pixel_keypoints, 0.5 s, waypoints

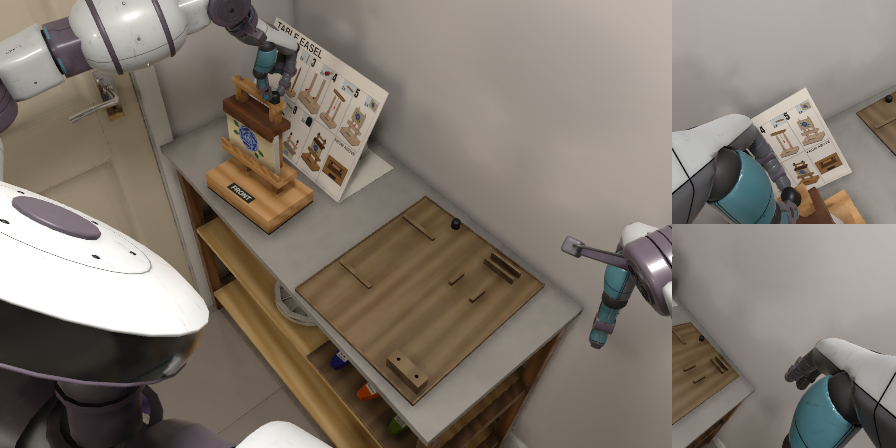R 382 100 845, 0 65 76, 52 -65 56, 119, tips 21 -14 152, 30 130 154, 6 130 155. L -129 -281 1287, -11 73 68, -68 44 -58, 5, tips 21 -40 153, 24 -75 155, 9 -56 79. Base. Camera 1129, 0 -65 -76

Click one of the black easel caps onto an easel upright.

R808523501t500500500 L440222504434304505441299502t501495499i501504499m500500500 B500500500
